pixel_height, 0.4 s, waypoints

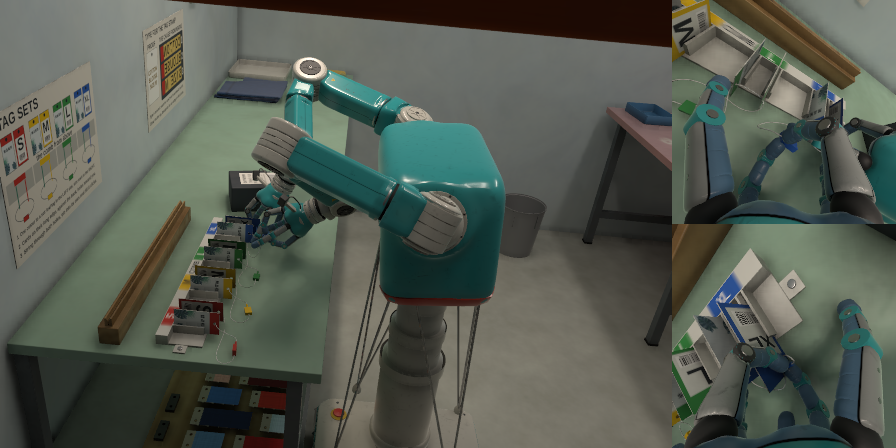R -146 765 1412, -47 88 -10, 88 47 3, 0, tips 0 -3 109, 76 0 122, 0 8 113, -75 0 122. L -112 732 1315, -82 57 6, -53 -80 26, 2, tips 0 7 111, 76 0 121, 0 -8 111, -75 0 122. Base. Camera 788, 4 46 89, 100 -8 0

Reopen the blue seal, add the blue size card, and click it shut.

R254224031498500485501t500506496i500500500m500487489r499500500 L264235057500500500498t500483485i501500501m500524474r500500500 B500500500
